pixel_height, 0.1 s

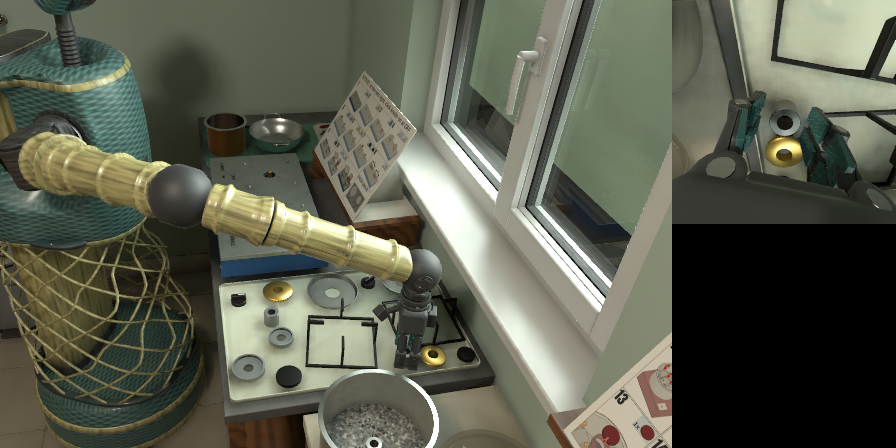R 209 966 911, 1 100 0, 12 0 99, 56. Base. Camera 1006, 3 57 82, 100 -5 0

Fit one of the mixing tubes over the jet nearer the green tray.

R405350040500500500470
